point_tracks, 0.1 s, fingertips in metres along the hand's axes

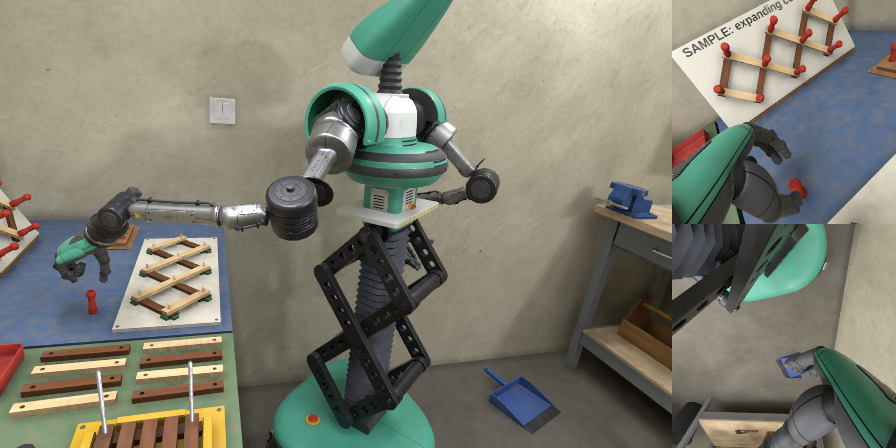R 306 107 1492, 85 47 -24, -30 81 50, 96, tips 15 -12 123, 21 106 124, 4 106 125, -13 107 122, -28 104 102. L -536 113 925, -11 81 57, 99 11 5, 43, tips 15 -19 125, 23 -77 126, 6 -77 126, -10 -40 66, -22 -39 60. Base. Camera 557, 9 -94 -34
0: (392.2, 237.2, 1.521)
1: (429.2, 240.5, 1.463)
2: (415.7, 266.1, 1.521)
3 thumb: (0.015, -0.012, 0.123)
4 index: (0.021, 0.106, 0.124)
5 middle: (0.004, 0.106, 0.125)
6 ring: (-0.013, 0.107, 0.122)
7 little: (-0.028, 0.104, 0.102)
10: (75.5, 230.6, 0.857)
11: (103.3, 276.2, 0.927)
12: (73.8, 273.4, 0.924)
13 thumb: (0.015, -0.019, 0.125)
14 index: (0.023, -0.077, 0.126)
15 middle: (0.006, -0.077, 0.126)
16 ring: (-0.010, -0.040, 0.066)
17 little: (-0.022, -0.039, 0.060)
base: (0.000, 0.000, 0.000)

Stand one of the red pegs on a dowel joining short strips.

0: (392.2, 237.2, 1.521)
1: (429.2, 240.5, 1.463)
2: (415.8, 266.1, 1.521)
10: (80.2, 225.3, 0.875)
11: (100.9, 275.6, 0.928)
12: (76.3, 273.4, 0.926)
13 thumb: (0.015, -0.023, 0.125)
14 index: (0.023, -0.072, 0.125)
15 middle: (0.006, -0.072, 0.125)
